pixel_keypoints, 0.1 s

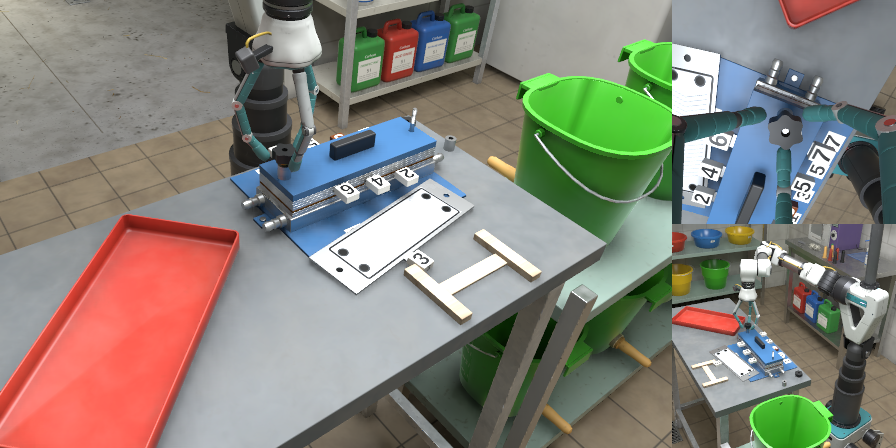R -71 -98 867, -7 77 63, -48 -58 66, 42, tips 0 -26 199, 24 14 199, -24 14 199. Base. Camera 587, 7 -77 -63

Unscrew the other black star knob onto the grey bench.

R449279500442415494454378506t500498500i501501501m500500500 B500500500
